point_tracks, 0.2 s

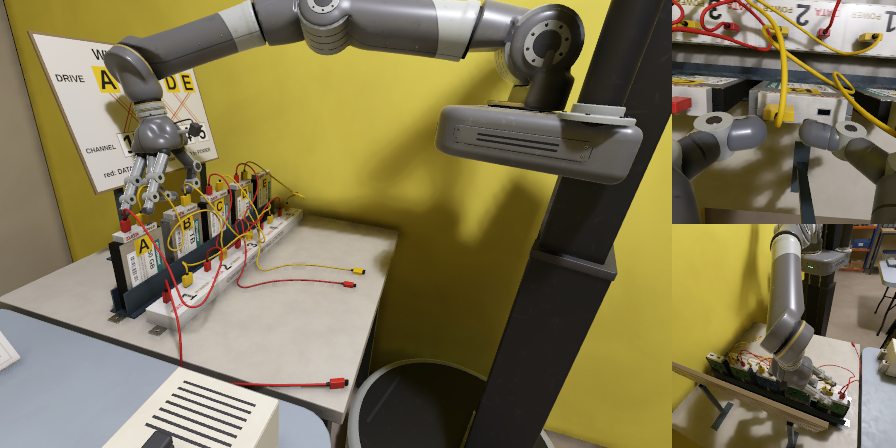R -358 -65 767, 17 92 35, -27 39 -88, 23, tips 0 -25 158, 30 124 157, 0 22 160, -30 124 157. Base. Camera 454, 8 -92 -39
0: (161.5, 142.6, 0.724)
1: (186.1, 192.0, 0.786)
2: (173.3, 197.9, 0.748)
3: (0.000, -0.025, 0.158)
4: (0.030, 0.124, 0.157)
5: (0.000, 0.022, 0.160)
6: (-0.030, 0.124, 0.157)
base: (0.000, 0.000, 0.000)

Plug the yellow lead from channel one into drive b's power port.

0: (161.0, 142.3, 0.723)
1: (186.0, 191.6, 0.786)
2: (172.4, 197.8, 0.745)
3: (0.000, -0.026, 0.157)
4: (0.030, 0.125, 0.157)
5: (0.000, 0.026, 0.160)
6: (-0.030, 0.125, 0.157)
